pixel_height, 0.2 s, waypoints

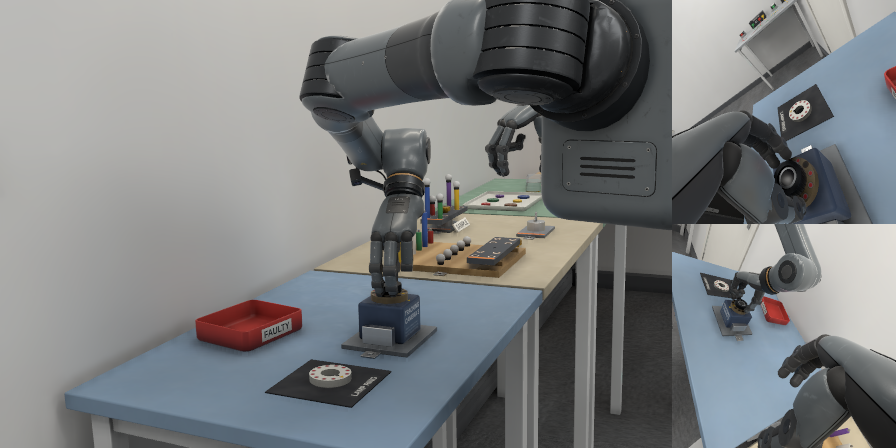R 331 182 1421, -2 100 -1, -98 -2 -18, 62, tips 17 8 124, 27 86 125, 6 86 125, -13 40 67. L 70 324 1191, 0 100 -1, 24 1 97, 45, tips 17 -16 123, 26 -77 124, 6 -77 125, -13 -40 67. Base. Camera 420, -1 19 98, 100 4 0

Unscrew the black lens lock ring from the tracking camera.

R522165238500501500501t500501500i500500500m500500500r500500499 L388280096501599500501t499501500i501499500m500499500r500500499 B500500500
